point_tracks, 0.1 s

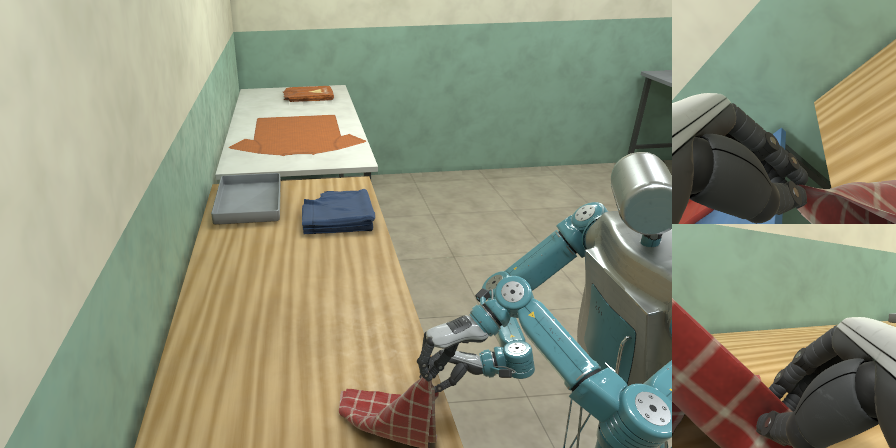R 225 390 1333, -70 71 -3, -67 -64 39, 9, tips 15 35 125, 21 59 125, 4 59 125. L 186 291 1095, -28 89 36, 92 14 37, 0, tips 14 -40 124, 22 -53 126, 4 -52 126. Base. Camera 1018, -2 -89 -46
0: (462.7, 348.8, 1.337)
1: (432.7, 389.1, 1.327)
2: (423.9, 380.2, 1.338)
3: (0.015, 0.035, 0.125)
4: (0.021, 0.059, 0.125)
5: (0.004, 0.059, 0.125)
10: (450.3, 320.0, 1.051)
11: (433.1, 370.2, 1.099)
12: (424.5, 369.8, 1.091)
13: (0.014, -0.040, 0.124)
14: (0.022, -0.053, 0.126)
15: (0.004, -0.052, 0.126)
base: (0.000, 0.000, 0.000)

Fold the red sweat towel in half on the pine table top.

0: (462.7, 348.8, 1.337)
1: (431.4, 387.8, 1.329)
2: (425.2, 381.5, 1.337)
3: (0.015, 0.040, 0.125)
4: (0.021, 0.054, 0.125)
5: (0.004, 0.054, 0.125)
10: (450.3, 319.9, 1.051)
11: (433.2, 370.1, 1.099)
12: (424.5, 369.7, 1.091)
13: (0.016, -0.053, 0.120)
14: (0.020, -0.041, 0.122)
15: (0.005, -0.046, 0.123)
